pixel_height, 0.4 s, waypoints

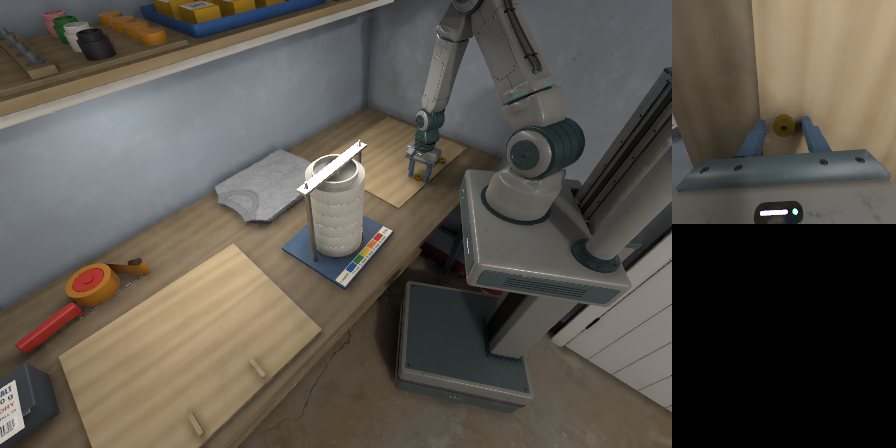R 281 711 906, 0 100 -1, -79 1 61, 50. Base. Camera 736, -2 73 69, 100 3 0

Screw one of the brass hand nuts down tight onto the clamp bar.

R418174030500500500469 B500500500
